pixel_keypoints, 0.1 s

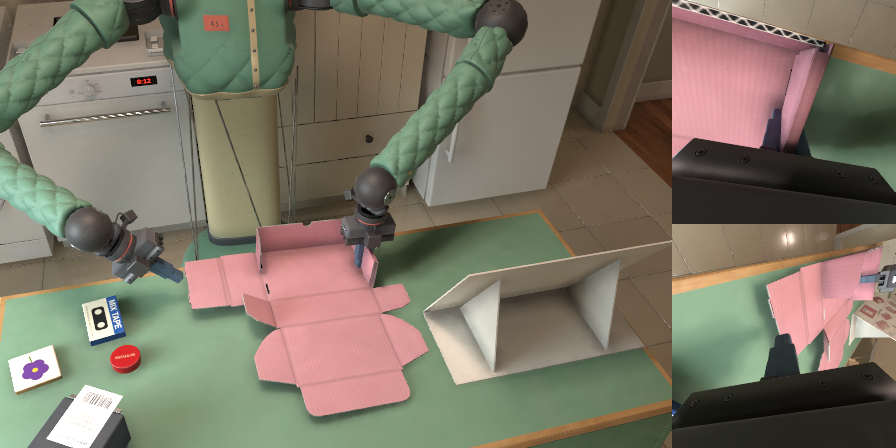R -337 109 1421, 68 47 57, 70 -65 -29, 0. L 60 84 1540, -11 77 63, 96 -10 28, 9. Base. Camera 1092, 3 -75 -66

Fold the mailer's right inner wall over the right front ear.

R288570510334604512341592510 L533494501529553500521554501 B500500500
